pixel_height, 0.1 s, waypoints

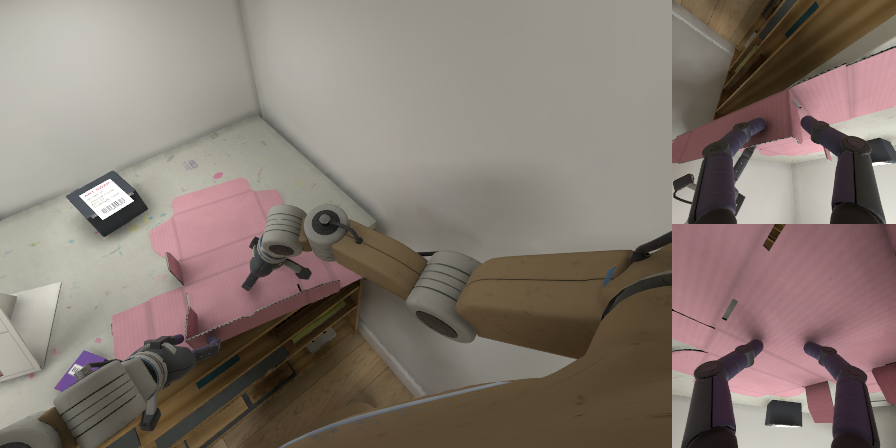R -170 635 371, -38 90 22, -44 3 -90, 47, tips 0 -33 146, 0 31 146. L -258 601 204, -1 82 57, -100 -3 4, 41, tips 0 28 146, 0 -30 147. Base. Head -27 52. Camera 655, 0 79 62, 100 0 0

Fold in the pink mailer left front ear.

R260274005501501497515t500500499i500515503 L183334073504496499504t500505501i500498500 B500500500
